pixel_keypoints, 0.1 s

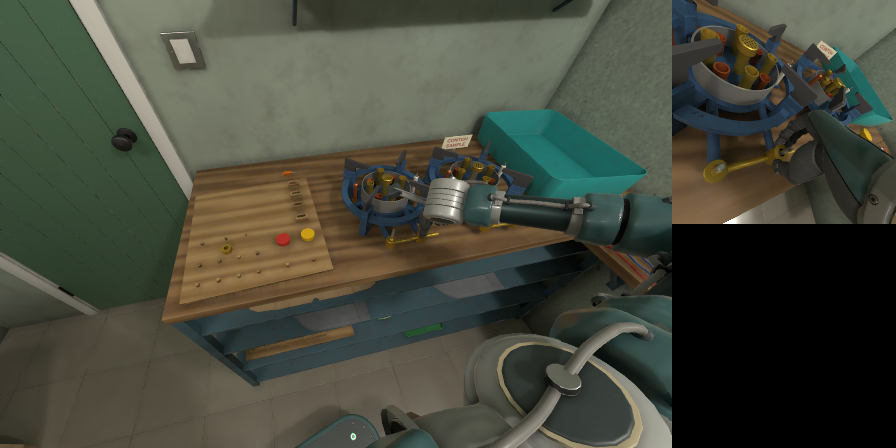R 235 15 675, 0 67 74, 44 -67 60, 18, tips 15 30 124, 24 63 125, 7 63 126, -10 43 56, -22 42 51. Base. Head -28 48. Camera 582, 0 -67 -75

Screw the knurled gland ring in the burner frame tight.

R600457500584510510589504491t504527490i498486495m499486494r500500500l501499501 B500500500
